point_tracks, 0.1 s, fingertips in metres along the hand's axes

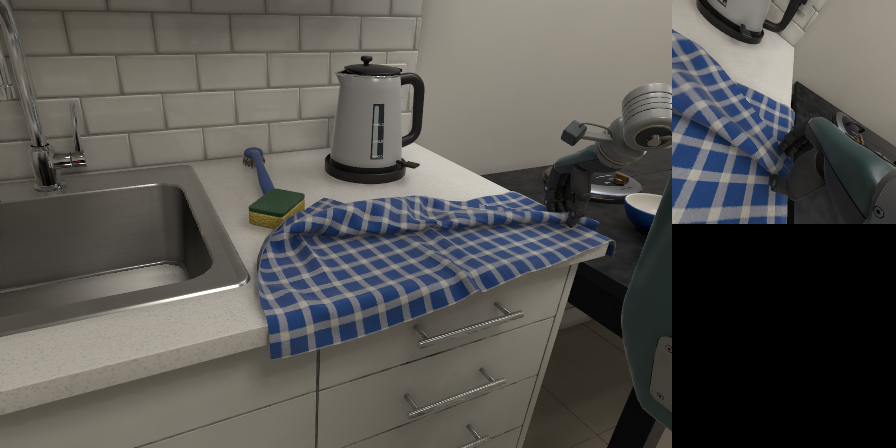R 402 -20 830, -4 90 44, -17 -44 88, 36, tips 15 20 125, 21 71 125, 4 71 125, -12 71 121, -27 73 109. Camera 354, 3 -90 -44
0: (579.5, 146.1, 0.777)
1: (571.1, 218.5, 0.806)
2: (552.4, 205.2, 0.855)
3 thumb: (0.015, 0.020, 0.125)
4 index: (0.021, 0.071, 0.125)
5 middle: (0.004, 0.071, 0.125)
6 ring: (-0.012, 0.071, 0.121)
7 little: (-0.027, 0.073, 0.109)

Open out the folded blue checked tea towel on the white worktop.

0: (579.5, 146.1, 0.777)
1: (569.5, 217.4, 0.809)
2: (553.8, 206.2, 0.851)
3 thumb: (0.015, 0.025, 0.125)
4 index: (0.021, 0.066, 0.125)
5 middle: (0.004, 0.066, 0.125)
6 ring: (-0.012, 0.066, 0.121)
7 little: (-0.027, 0.068, 0.109)
